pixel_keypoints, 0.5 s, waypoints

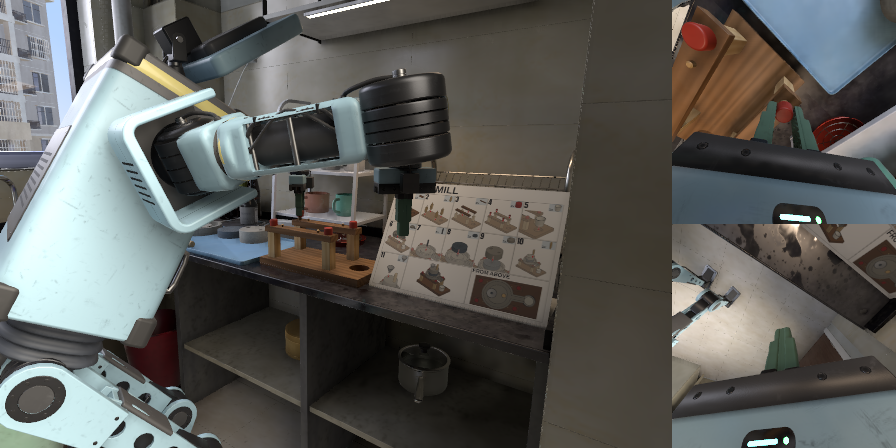R 132 11 790, 1 98 20, 99 -3 12, 0. L -117 -41 1308, 0 98 19, 11 -19 98, 23. Base. Camera 363, 1 -98 -19

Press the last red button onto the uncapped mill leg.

R567416500559507500571506500 L463435503464488495463490512 B500500500
